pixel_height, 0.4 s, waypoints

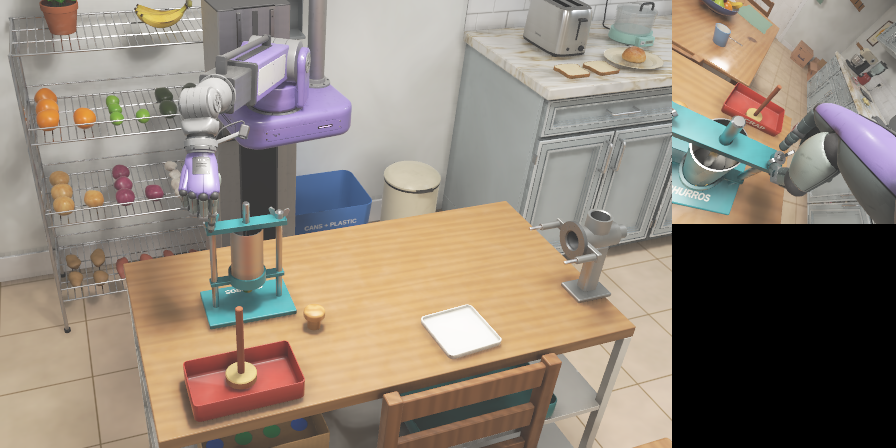R -212 803 1209, 0 100 0, 12 0 -99, 6, tips 15 31 122, 15 68 123, 6 36 87, -8 32 79, -18 32 71. Base. Camera 1039, 3 55 83, 100 -5 0

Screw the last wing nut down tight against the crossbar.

R210219237500568500497t500502499i500498500m500500500r500500499l500500500
